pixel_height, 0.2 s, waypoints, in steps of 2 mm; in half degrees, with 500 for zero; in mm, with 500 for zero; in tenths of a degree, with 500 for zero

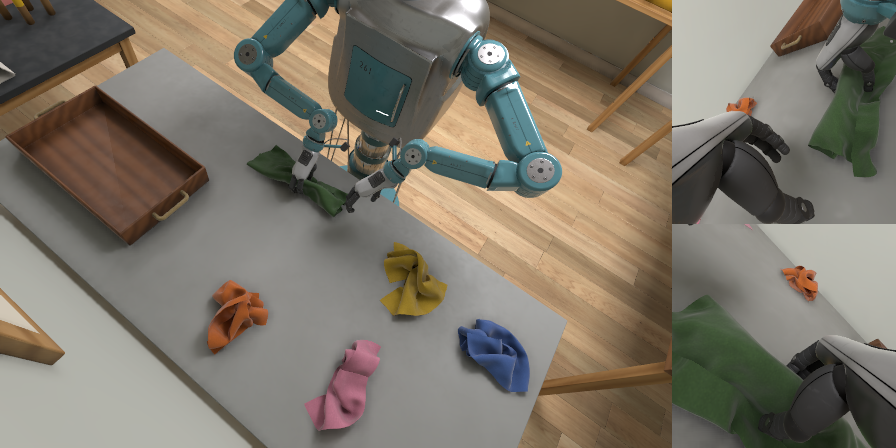R 11 975 663, -1 100 -1, -56 -1 -83, 32, tips 15 19 125, 21 67 126, 4 66 126. L 184 891 562, 0 100 0, 91 1 42, 60, tips 15 -9 125, 21 -85 126, 4 -84 126. Base. Camera 1792, 10 87 48, 99 -12 0

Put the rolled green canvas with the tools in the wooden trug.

R302184410500500500485t501514498i500492498m501495499 L361201450500500500501t500500500i500500500m500500500 B500500500
